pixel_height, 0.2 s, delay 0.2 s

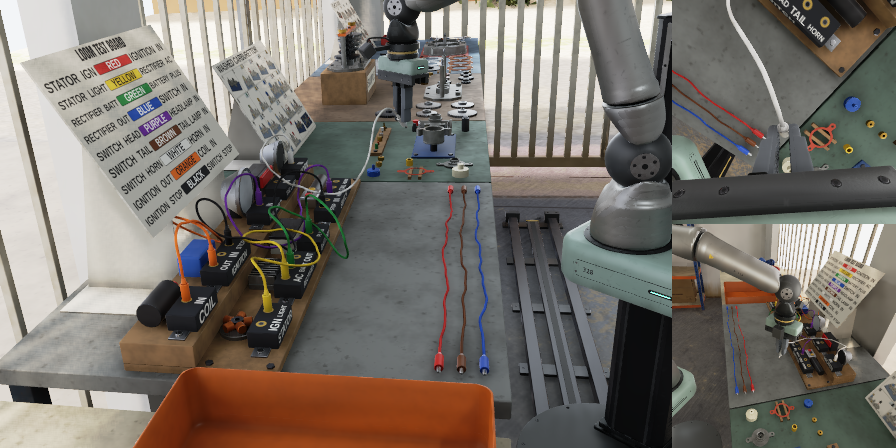R 123 352 1423, -2 100 -1, -57 0 82, 10. Base. Camera 527, -2 39 92, 100 5 0

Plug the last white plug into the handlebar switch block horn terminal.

R386109187488525522490 B500500500
